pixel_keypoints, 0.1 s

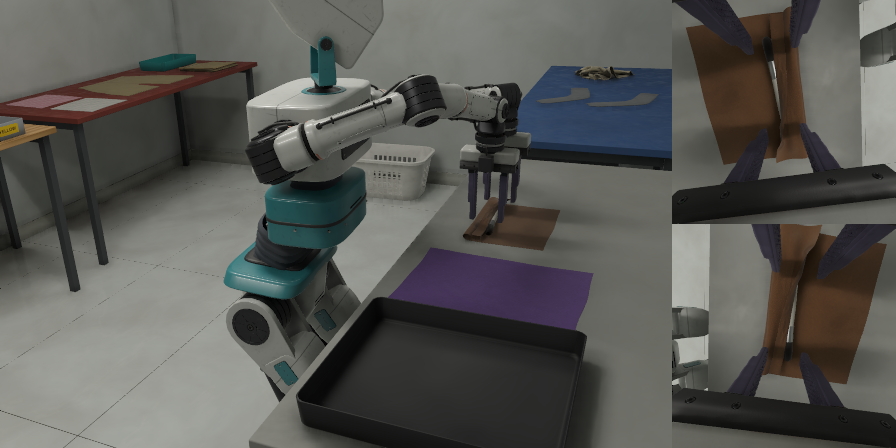R 364 -22 1629, 4 92 39, 91 13 -40, 56. L 426 -73 1748, 5 92 38, -91 -12 40, 56. Base. Camera 661, -4 -92 -38

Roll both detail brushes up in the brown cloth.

R639413507621479507652485507 L653388507637451506666456507 B500500500
